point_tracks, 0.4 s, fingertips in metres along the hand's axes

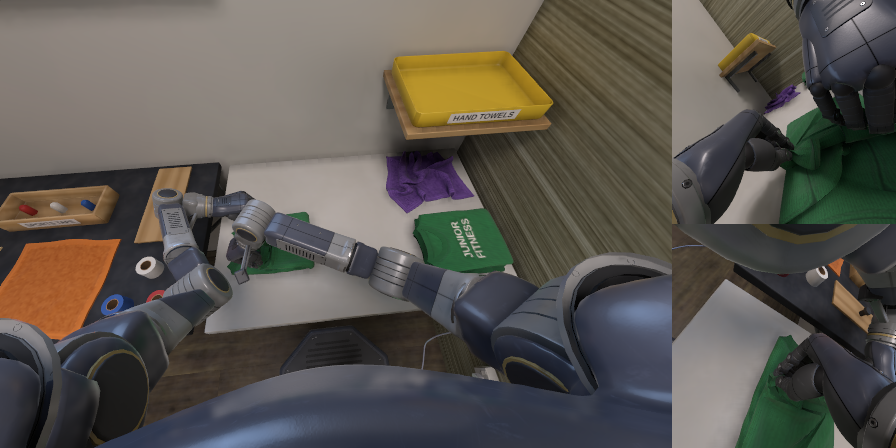R -224 110 680, 24 46 86, -97 6 24, 0, tips 13 40 124, 22 50 126, 2 51 126, -12 47 121, -28 49 109. L -237 -12 750, 50 39 78, -83 47 30, 0, tips 13 -43 125, 22 -54 127, 1 -53 126, -13 -47 122, -28 -49 109. Base. Head -6 60. Camera 1496, 0 -50 -87
0: (229.7, 245.9, 0.577)
1: (258.9, 261.9, 0.677)
2: (252.5, 262.0, 0.682)
3 thumb: (0.013, 0.040, 0.124)
4 index: (0.022, 0.050, 0.126)
5 middle: (0.002, 0.051, 0.126)
6 ring: (-0.012, 0.047, 0.121)
7 little: (-0.028, 0.049, 0.109)
10: (226.1, 201.5, 0.657)
11: (256.4, 220.6, 0.753)
12: (261.2, 217.6, 0.747)
13 thumb: (0.013, -0.043, 0.125)
14 index: (0.022, -0.054, 0.127)
15 middle: (0.001, -0.053, 0.126)
16 ring: (-0.013, -0.047, 0.122)
17 little: (-0.028, -0.049, 0.109)
base: (0.000, 0.000, 0.000)
head: (-0.106, 1.048)

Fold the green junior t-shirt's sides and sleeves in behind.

0: (228.0, 247.4, 0.581)
1: (255.3, 263.6, 0.682)
2: (248.8, 263.6, 0.686)
3 thumb: (0.021, 0.082, 0.098)
4 index: (0.017, 0.023, 0.111)
5 middle: (0.005, 0.038, 0.118)
7 little: (-0.028, 0.050, 0.109)
10: (226.1, 202.5, 0.662)
11: (256.1, 221.4, 0.758)
12: (260.9, 218.3, 0.752)
13 thumb: (0.021, -0.087, 0.096)
14 index: (0.018, -0.024, 0.112)
15 middle: (0.005, -0.039, 0.118)
16 ring: (-0.013, -0.048, 0.122)
